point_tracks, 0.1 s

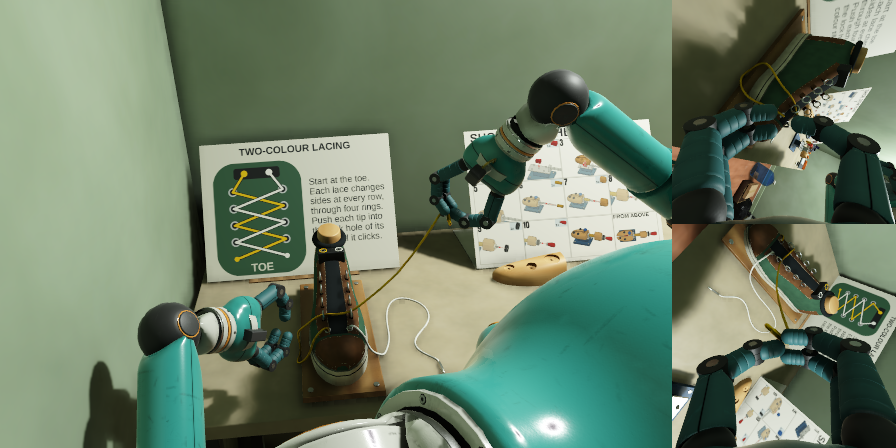R 171 -15 832, -46 61 64, -68 -71 18, 0, tips 0 -8 129, 12 6 130, -12 3 130. L -77 158 841, 52 12 85, 19 -98 3, 13, tips 0 16 129, 12 -15 130, -12 -14 131. Base. Camera 613, -5 -90 -44
0: (497.2, 160.0, 0.755)
1: (450.7, 217.9, 0.830)
2: (441.4, 208.7, 0.833)
3: (0.000, -0.008, 0.129)
4: (0.012, 0.006, 0.130)
5: (-0.012, 0.003, 0.130)
10: (233.5, 327.9, 0.739)
11: (287.7, 314.4, 0.841)
12: (283.6, 335.1, 0.840)
13: (0.000, 0.016, 0.129)
14: (0.012, -0.015, 0.130)
15: (-0.012, -0.014, 0.131)
base: (0.000, 0.000, 0.000)

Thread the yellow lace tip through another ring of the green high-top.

0: (503.0, 129.2, 0.723)
1: (446.4, 186.1, 0.799)
2: (438.5, 175.3, 0.803)
3: (0.000, -0.006, 0.127)
4: (0.012, 0.004, 0.129)
10: (233.6, 328.2, 0.739)
11: (287.7, 314.6, 0.841)
12: (283.7, 335.5, 0.840)
13: (0.000, 0.016, 0.130)
14: (0.012, -0.015, 0.131)
